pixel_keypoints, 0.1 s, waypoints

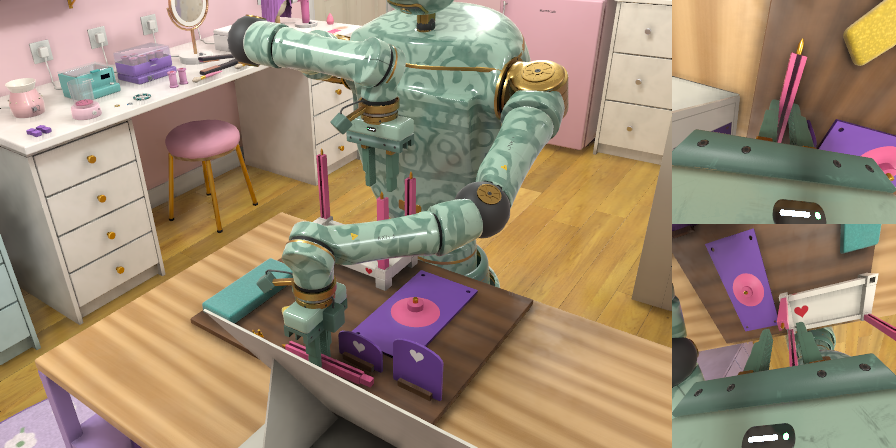R 81 -77 1139, 6 87 48, -79 -26 56, 34. L -27 220 1059, 4 87 49, 56 -43 71, 15. Base. Camera 1501, -5 -87 -49

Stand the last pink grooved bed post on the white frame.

R542339500556439500531429500 L479609500487692495480702505 B500500500
